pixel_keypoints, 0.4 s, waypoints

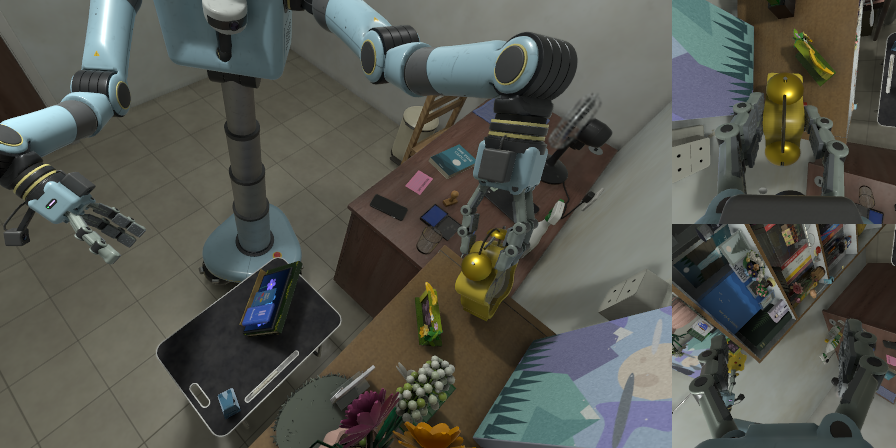R -353 42 612, 68 65 34, -26 -22 94, 104. L 202 40 483, -10 95 31, -69 -29 67, 42. Camera 1898, 12 -56 -82

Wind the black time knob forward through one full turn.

R228463500 L669392485629519480667538492
